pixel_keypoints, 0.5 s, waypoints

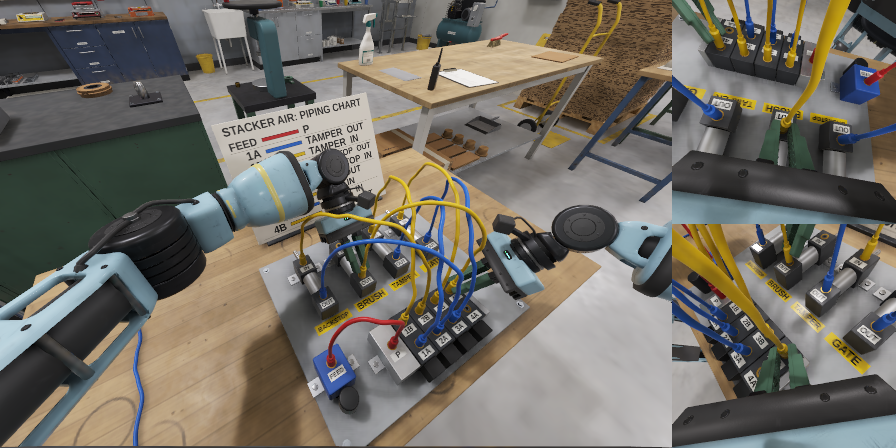R 242 121 485, -66 54 53, -2 -71 70, 12. L 51 87 514, 33 93 15, -86 36 -35, 13. Base. Head 0 46. Camera 496, 0 -70 -72

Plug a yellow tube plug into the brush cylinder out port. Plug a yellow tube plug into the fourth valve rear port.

R679552518620600527616587508 L504487517518568525526562517 B500500500
